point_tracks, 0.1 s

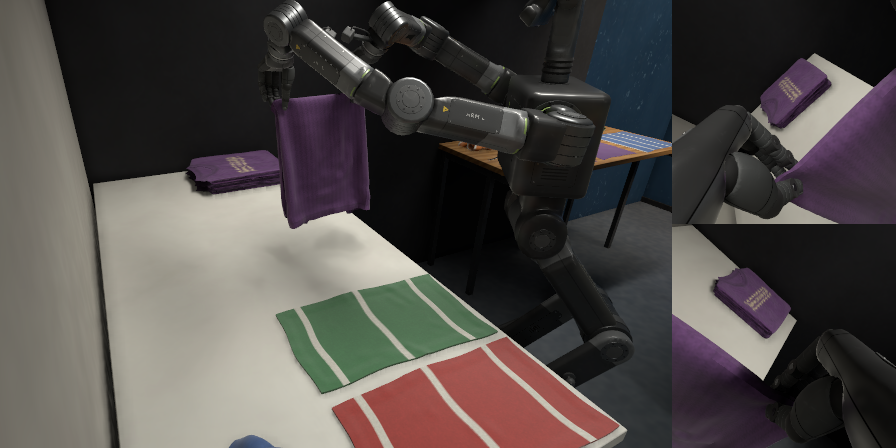R 35 -344 1195, -8 85 52, -56 -47 68, 3, tips 15 29 124, 22 47 125, 2 46 125, -12 47 122, -28 49 109. L -133 -303 1107, -5 85 52, 32 51 -80, 5, tips 16 -29 124, 21 -49 125, 4 -48 126, -12 -47 122, -27 -49 110. Base. Camera 1442, 2 -89 -45
0: (352.6, 47.8, 1.133)
1: (350.5, 96.1, 1.188)
2: (345.6, 93.8, 1.203)
3: (0.015, 0.029, 0.124)
4: (0.022, 0.047, 0.125)
5: (0.002, 0.046, 0.125)
6: (-0.012, 0.047, 0.122)
7: (-0.028, 0.049, 0.109)
10: (281.2, 50.4, 1.045)
11: (282.8, 102.7, 1.098)
12: (280.6, 99.8, 1.117)
13: (0.016, -0.029, 0.124)
14: (0.021, -0.049, 0.125)
15: (0.004, -0.048, 0.126)
16: (-0.012, -0.047, 0.122)
17: (-0.027, -0.049, 0.110)
base: (0.000, 0.000, 0.000)

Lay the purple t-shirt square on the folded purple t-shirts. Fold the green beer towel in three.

0: (352.2, 47.8, 1.135)
1: (350.0, 95.9, 1.190)
2: (345.7, 93.9, 1.204)
3: (0.019, 0.066, 0.108)
4: (0.018, 0.028, 0.115)
5: (0.005, 0.037, 0.120)
10: (281.2, 50.4, 1.046)
11: (282.6, 102.3, 1.101)
12: (280.9, 100.0, 1.117)
13: (0.020, -0.066, 0.108)
14: (0.018, -0.028, 0.115)
15: (0.005, -0.037, 0.120)
base: (0.015, -0.014, 0.011)
